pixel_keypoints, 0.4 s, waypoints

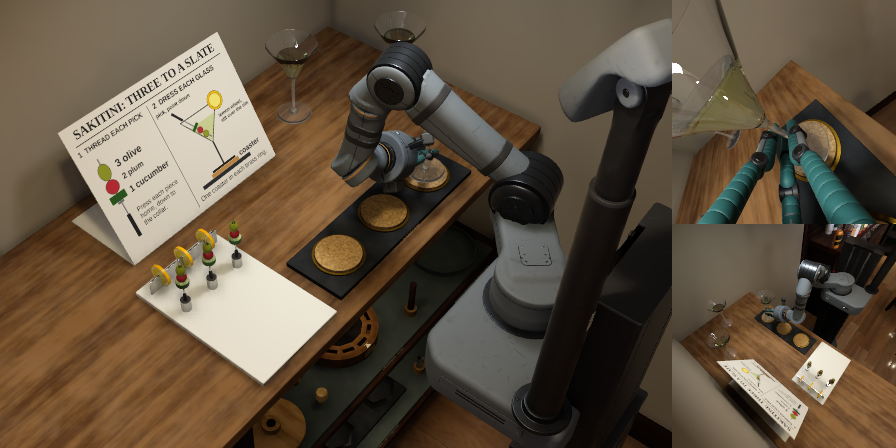R 194 -158 1929, 53 -15 83, 78 46 -42, 15. Camera 1369, 1 -69 -73

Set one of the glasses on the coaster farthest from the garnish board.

R563399503584388502594396504
